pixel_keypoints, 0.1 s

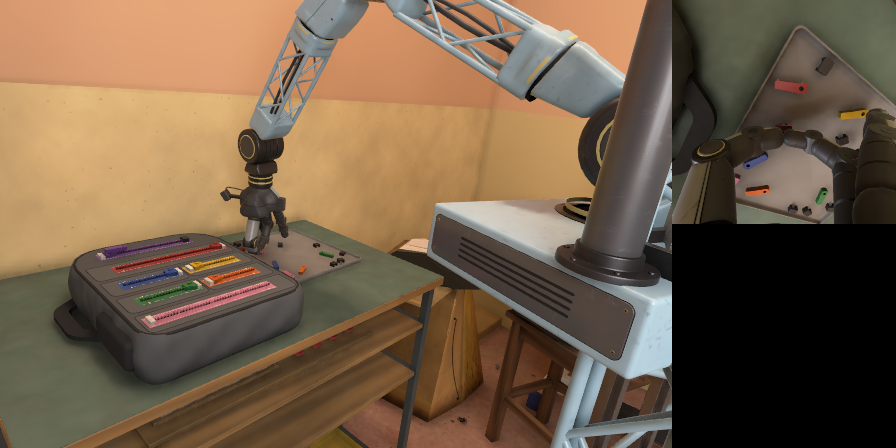R -200 65 1172, -8 91 40, 23 -37 90, 0, tips 0 -12 158, 30 111 168, 0 8 160, -30 112 167. Base. Camera 1184, 9 -95 -30

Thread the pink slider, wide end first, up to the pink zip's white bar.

R425450484423518484426513485t500506497i500498502m500491495r500492505 B500500500
